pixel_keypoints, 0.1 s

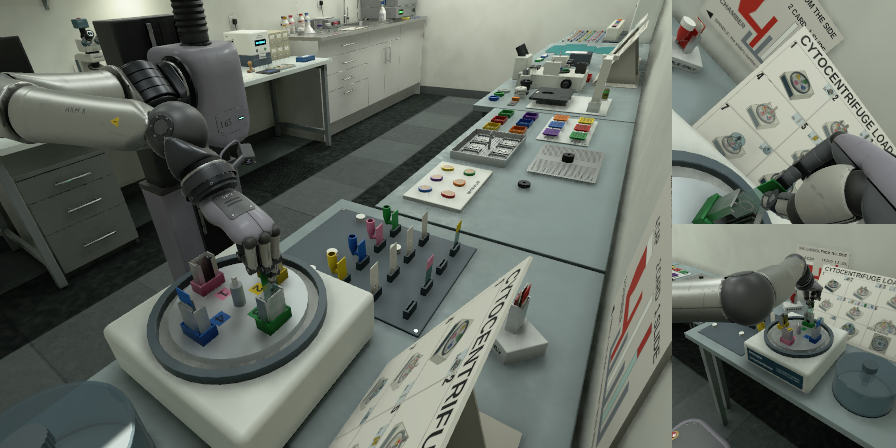R -86 63 481, 13 88 46, 73 23 -65, 0, tips 13 36 104, 14 45 105, 5 38 53, -9 36 46. Base. Camera 489, -5 -85 -52

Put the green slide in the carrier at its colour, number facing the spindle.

R410460519427583520439593514t501508497i502493498m500500500r500500500 B500500500
